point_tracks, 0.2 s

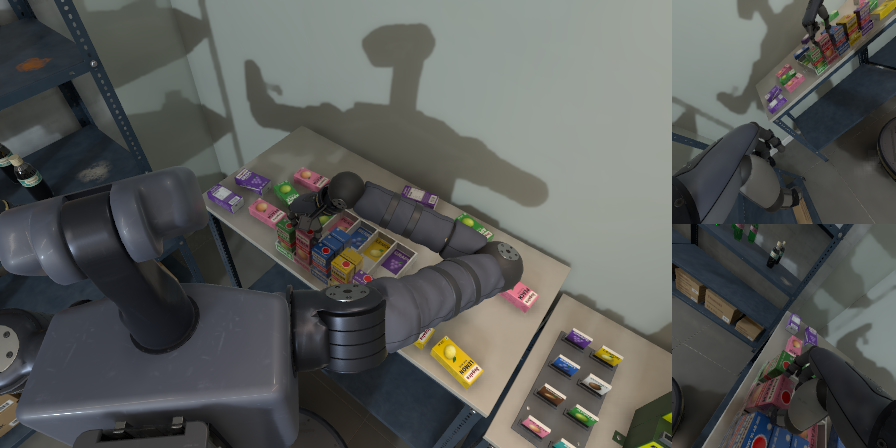R -73 22 975, -2 67 74, -76 -49 42, 27, tips 15 18 124, 15 75 125, 6 45 64, -10 43 57, -21 41 52. L -565 46 876, 1 64 77, -69 56 -46, 37, tips 15 -11 124, 15 -83 125, 6 -43 74, -10 -40 66, -22 -39 59. Camera 877, -1 -64 -77
0: (302.5, 196.0, 0.886)
1: (311.8, 237.1, 0.965)
2: (297.2, 227.2, 0.985)
3: (0.015, 0.018, 0.124)
4: (0.015, 0.075, 0.125)
5: (0.006, 0.045, 0.064)
6: (-0.010, 0.043, 0.057)
7: (-0.021, 0.041, 0.052)
10: (39.3, 206.7, 0.784)
11: (57.5, 252.3, 0.863)
12: (83.7, 236.8, 0.889)
13: (0.015, -0.011, 0.124)
14: (0.015, -0.083, 0.125)
15: (0.006, -0.043, 0.074)
16: (-0.010, -0.040, 0.066)
17: (-0.022, -0.039, 0.059)

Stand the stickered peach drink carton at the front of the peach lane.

0: (299.9, 199.8, 0.887)
1: (306.6, 239.2, 0.969)
2: (296.9, 232.4, 0.983)
3: (0.015, 0.024, 0.123)
4: (0.016, 0.068, 0.125)
10: (39.1, 206.8, 0.784)
11: (57.4, 252.4, 0.863)
12: (83.6, 236.8, 0.890)
15: (0.006, -0.044, 0.073)
16: (-0.010, -0.041, 0.065)
17: (-0.021, -0.039, 0.058)
